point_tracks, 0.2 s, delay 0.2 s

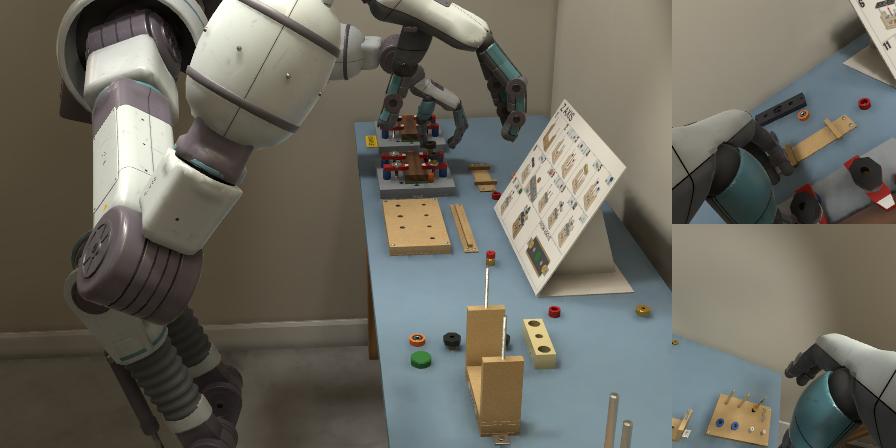R 130 -123 1064, 5 90 43, 97 6 -24, 119, tips 21 -14 152, 30 130 154, 6 130 155. L 269 -215 2353, 2 90 43, -100 3 -2, 50, tips 20 -16 154, 34 -86 154, 9 -87 155. Base. Camera 1696, -3 -91 -42
0: (447.7, 13.6, 1.013)
1: (388.3, 115.0, 1.081)
2: (507.9, 119.2, 1.048)
3: (0.021, -0.014, 0.152)
4: (0.030, 0.130, 0.154)
5: (0.006, 0.130, 0.155)
10: (441.3, 94.2, 2.302)
11: (426.3, 139.6, 2.353)
12: (453.4, 138.9, 2.354)
13: (0.020, -0.016, 0.154)
14: (0.034, -0.086, 0.154)
15: (0.009, -0.087, 0.155)
base: (0.000, 0.000, 0.000)

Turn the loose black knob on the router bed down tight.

0: (449.6, 14.6, 1.012)
1: (389.9, 115.8, 1.080)
2: (509.6, 120.3, 1.047)
10: (449.9, 97.8, 2.275)
11: (438.2, 143.6, 2.326)
12: (458.7, 142.9, 2.327)
13: (0.019, -0.034, 0.152)
base: (0.001, 0.000, -0.002)
